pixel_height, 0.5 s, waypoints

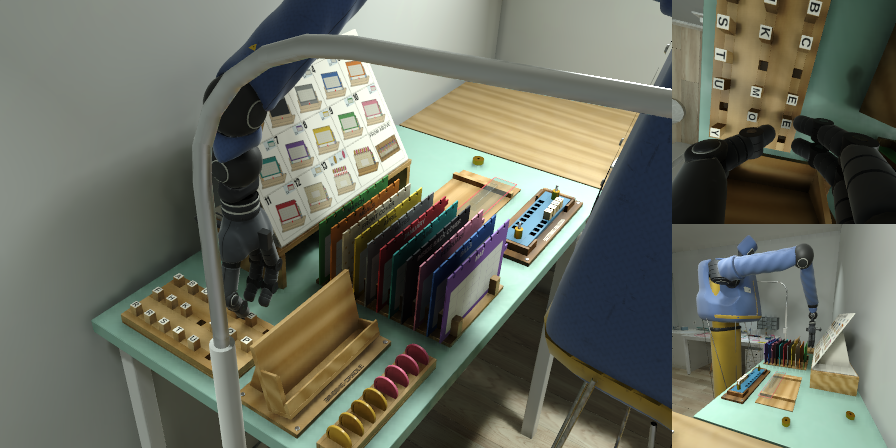R -146 779 933, 1 100 -1, 47 0 88, 20, tips 0 -22 176, 15 20 178, -15 20 178. Base. Camera 856, 0 56 83, 100 0 0

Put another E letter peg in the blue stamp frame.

R248304067500492501499t500500500i500500500m500500500 B500500500
